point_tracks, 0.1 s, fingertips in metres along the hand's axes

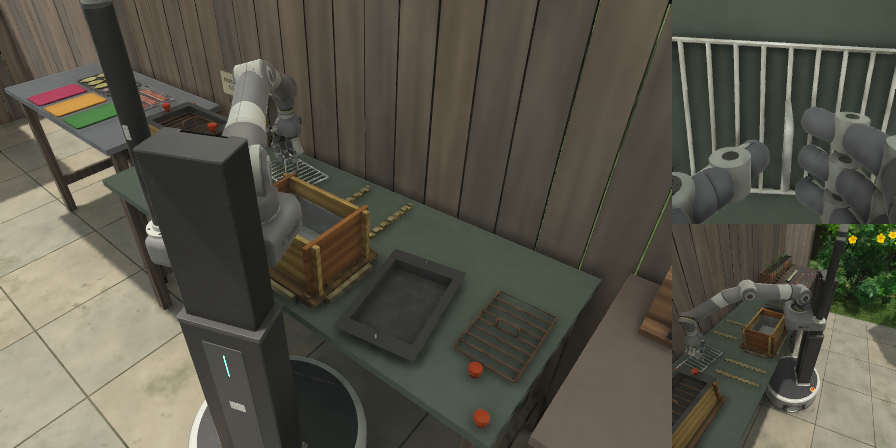R -180 -267 1932, 4 80 59, -65 -43 63, 21, tips 0 -23 176, 30 21 178, 0 21 178, -30 21 178. Base. Camera 1016, -4 -80 -59
0: (286.7, 127.9, 1.861)
1: (292.7, 157.5, 1.920)
2: (286.6, 153.9, 1.945)
3 thumb: (0.000, -0.023, 0.176)
4 index: (0.030, 0.021, 0.178)
5 middle: (0.000, 0.021, 0.178)
6 ring: (-0.030, 0.021, 0.178)
base: (0.000, 0.000, 0.000)

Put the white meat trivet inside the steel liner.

0: (286.7, 128.1, 1.862)
1: (292.9, 157.8, 1.920)
2: (286.7, 154.1, 1.946)
3 thumb: (0.000, -0.024, 0.176)
4 index: (0.030, 0.022, 0.178)
